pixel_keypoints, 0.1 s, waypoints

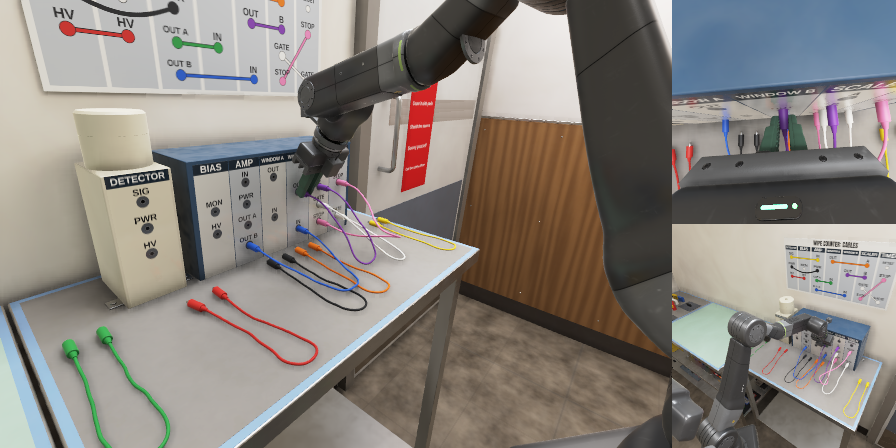R -69 -75 765, -41 67 61, 66 -24 71, 12. Base. Camera 345, 3 -93 -36

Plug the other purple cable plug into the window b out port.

R490385499466450505472449494 B500501500
